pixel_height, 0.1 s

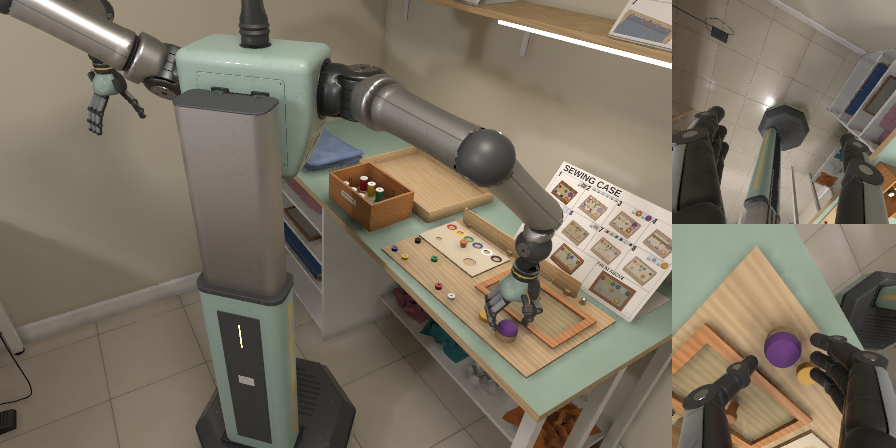R 452 851 839, 0 100 0, -100 0 6, 60, tips 0 -40 145, 23 38 146, 0 38 147, -23 38 146. L -640 547 1338, 0 100 1, 65 -1 76, 126, tips 0 76 145, 23 -74 147, 0 -74 147, -23 -74 147. Base. Camera 917, 1 56 83, 100 -2 0

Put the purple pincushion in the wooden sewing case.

R506326042500500500499t500500500i500500500m500500500r500500500 L118119370500500500500 B500500500
